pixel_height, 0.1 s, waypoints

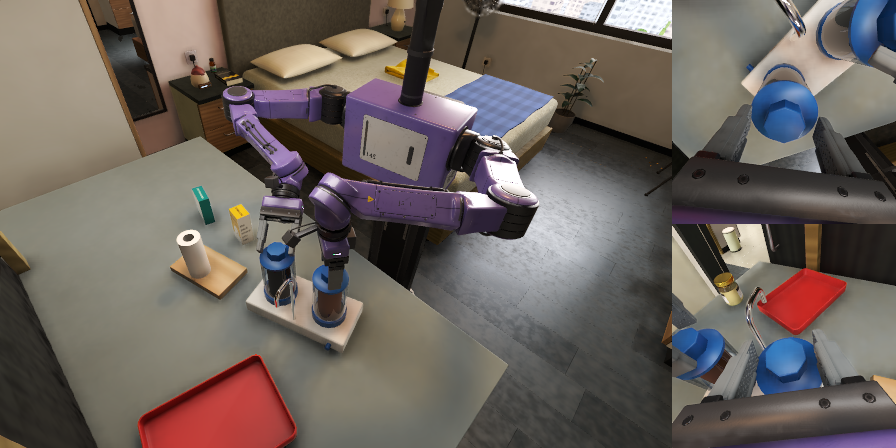R -116 613 549, -10 47 -88, -99 0 11, 64. L 13 614 491, 0 100 0, -20 0 98, 72. Base. Camera 834, 3 69 72, 100 -4 0

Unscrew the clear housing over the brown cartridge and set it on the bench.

R275249220500501500477 L330269217500506500460 B501500500
